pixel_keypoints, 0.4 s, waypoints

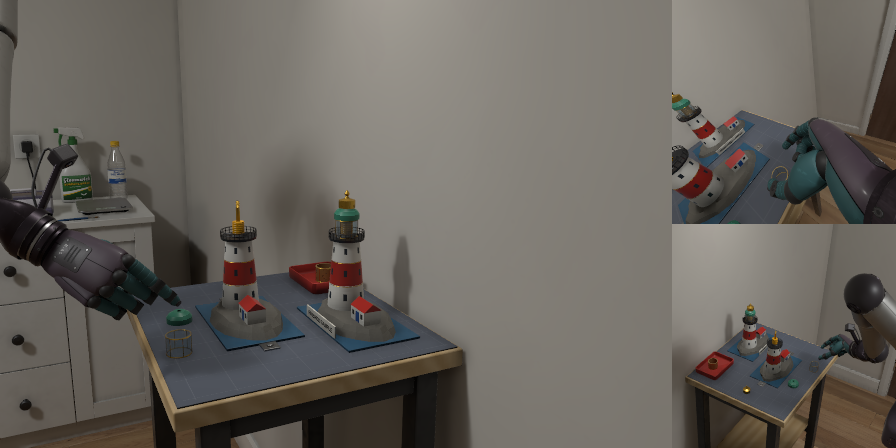R -231 89 772, 54 52 66, 70 16 -70, 32, tips 15 14 124, 15 79 125, 6 44 74, -10 40 66, -22 39 60. Base. Camera 346, 1 -98 -22

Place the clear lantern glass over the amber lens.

R239575496306630498327647493t500500500i500500500m500500500r500500500l500500500 B500500500
